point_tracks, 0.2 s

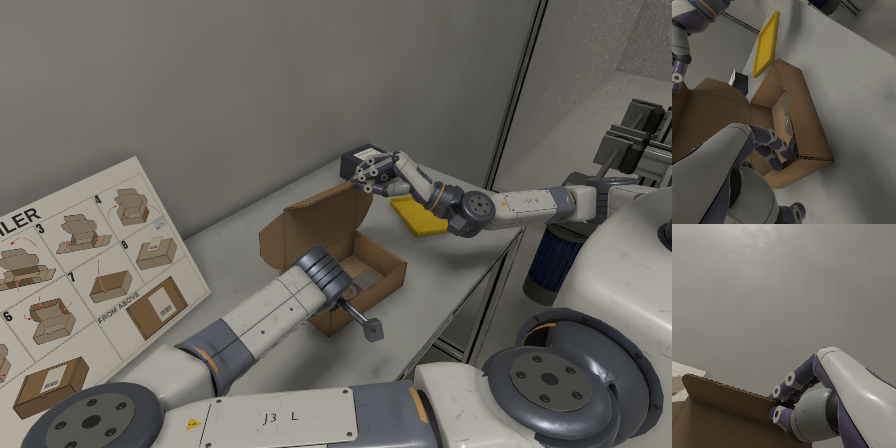R 45 -84 894, -95 13 27, -21 -93 -30, 0, tips 16 39 124, 25 51 126, 6 50 124, -10 42 56, -22 42 51. L -38 148 824, -41 59 69, -52 47 -71, 47, tips 15 -17 124, 26 -82 126, 7 -76 125, -10 -40 66, -22 -40 59. Base. Camera 675, 7 -82 -57
0: (421.4, 169.0, 0.862)
1: (359.5, 184.3, 0.897)
2: (357.5, 174.3, 0.891)
3: (0.016, 0.039, 0.124)
4: (0.025, 0.051, 0.126)
5: (0.006, 0.050, 0.124)
6: (-0.010, 0.042, 0.056)
7: (-0.022, 0.042, 0.051)
10: (342.1, 271.7, 0.741)
11: (302.7, 318.9, 0.800)
12: (323.6, 296.0, 0.848)
13: (0.015, -0.017, 0.124)
14: (0.026, -0.082, 0.126)
15: (0.007, -0.076, 0.125)
16: (-0.010, -0.040, 0.066)
17: (-0.022, -0.040, 0.059)
base: (0.000, 0.000, 0.000)

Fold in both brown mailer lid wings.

0: (422.6, 181.2, 0.871)
1: (359.6, 188.2, 0.902)
2: (358.7, 178.2, 0.894)
3: (0.021, 0.078, 0.100)
4: (0.017, 0.028, 0.114)
5: (0.004, 0.033, 0.113)
6: (-0.011, 0.043, 0.056)
7: (-0.021, 0.041, 0.052)
10: (341.8, 272.5, 0.743)
11: (302.2, 319.9, 0.801)
12: (323.0, 297.3, 0.849)
14: (0.027, -0.081, 0.126)
17: (-0.021, -0.040, 0.059)
